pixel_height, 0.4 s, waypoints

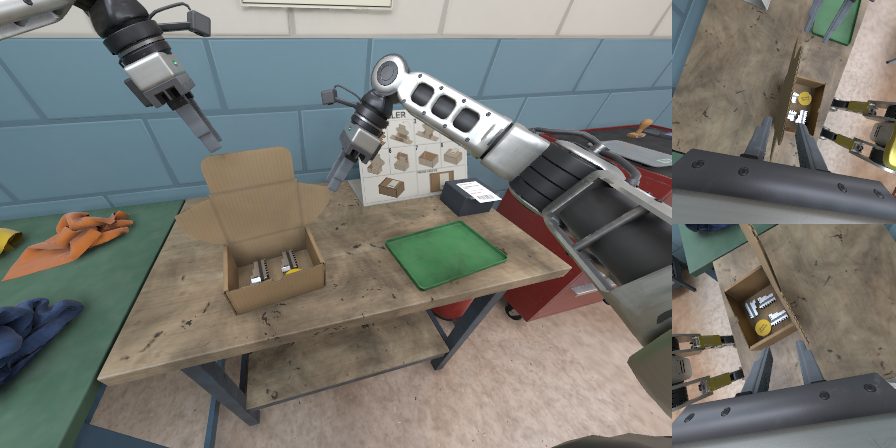R -6 233 429, -50 86 -13, -9 10 99, 34. L -214 134 392, 33 94 9, 37 -5 -93, 34. Base. Head -13 39. Camera 446, 0 63 77, 100 0 0

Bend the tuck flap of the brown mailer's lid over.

R331172215503470510500 L211139312 B500500500 E500500
